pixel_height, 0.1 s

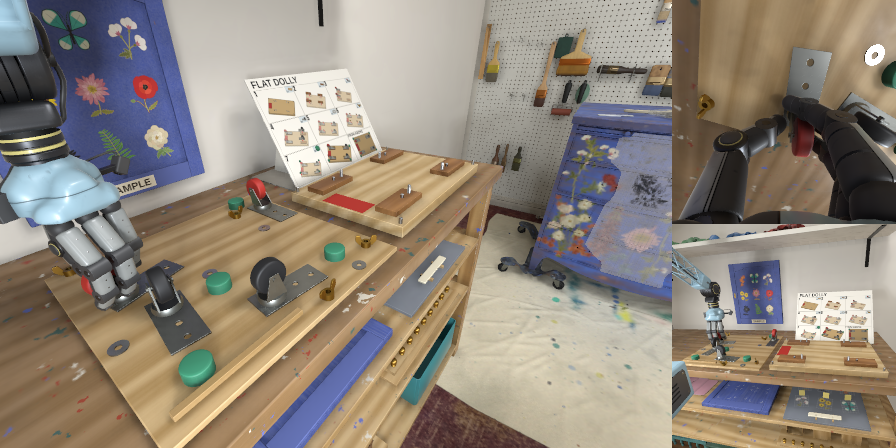R -354 274 366, 0 100 1, 93 0 -37, 34, tips 0 -9 176, 30 6 178, 0 48 178, -30 45 178. Base. Camera 321, -2 48 88, 100 4 0

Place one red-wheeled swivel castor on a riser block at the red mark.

R099274047500500500486t500513494i500493497m500494500r500491499
